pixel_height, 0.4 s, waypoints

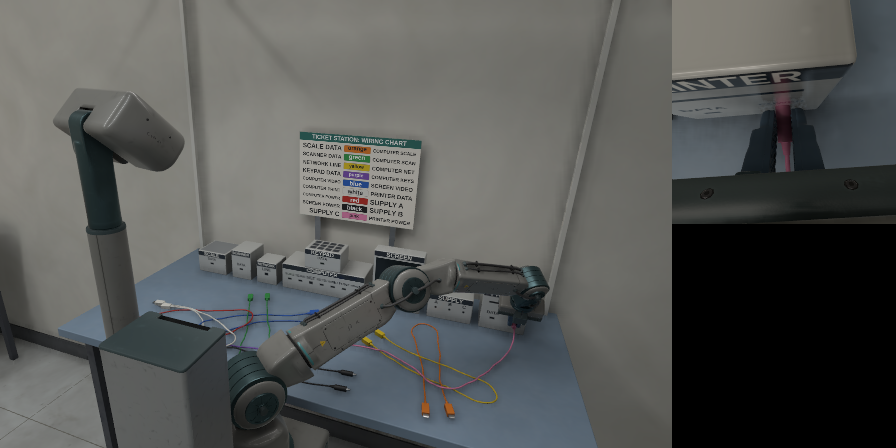R 542 650 1027, 18 84 52, 94 0 -33, 12. Base. Camera 701, 1 33 94, 100 -3 0

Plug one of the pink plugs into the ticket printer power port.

R514321051500501500515 B500500499
